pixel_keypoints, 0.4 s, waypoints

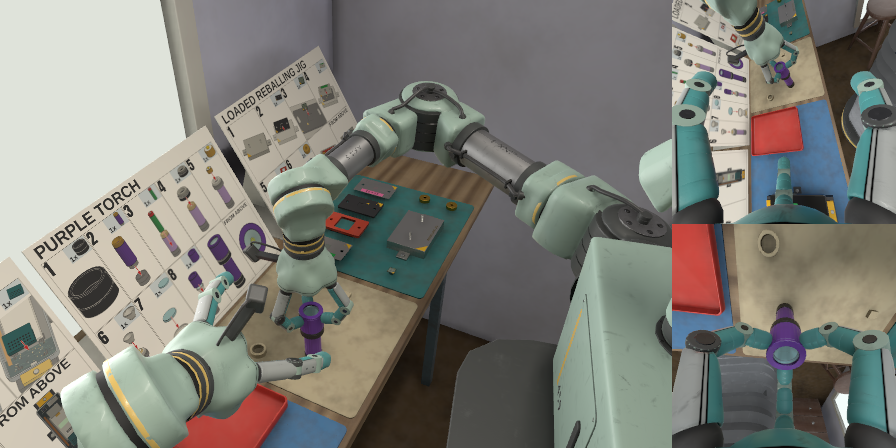R -42 152 947, 3 79 62, 76 -41 49, 33, tips 0 -22 132, 22 14 131, -22 14 131. L -96 140 661, 25 1 97, 96 11 -25, 142, tips 0 82 147, 71 -41 147, -71 -41 147. Camera 794, -1 -79 -61

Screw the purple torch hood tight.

R470567515463647530487649498t500519488i476485482m523485482 L364722501482702501349668501
